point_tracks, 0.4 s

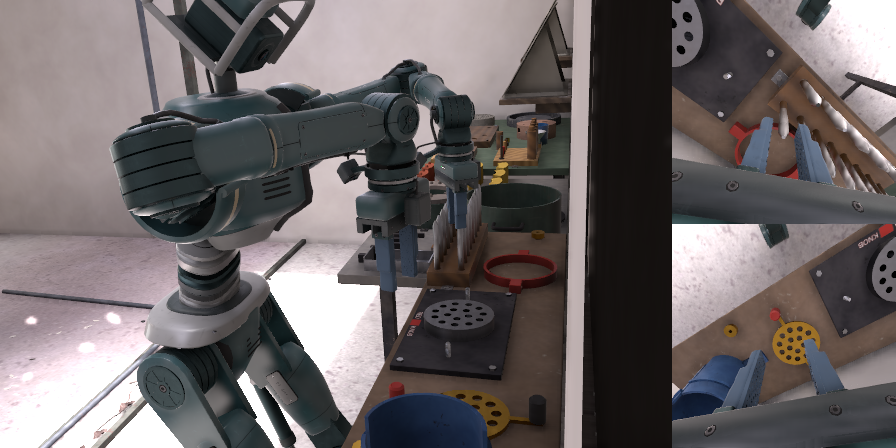R 84 67 894, 9 95 30, 58 -29 76, 44. L 235 -8 1304, 9 95 31, -19 -29 94, 26. Base. Camera 540, -8 -95 -30
0: (392.2, 186.3, 0.858)
1: (385.6, 282.0, 0.870)
2: (410.1, 265.1, 0.918)
10: (454.3, 158.2, 1.267)
11: (452.1, 215.4, 1.325)
12: (460.5, 222.0, 1.282)
base: (0.000, 0.000, 0.000)

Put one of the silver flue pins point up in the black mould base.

10: (454.5, 165.8, 1.272)
11: (452.3, 222.5, 1.330)
12: (460.7, 229.3, 1.287)
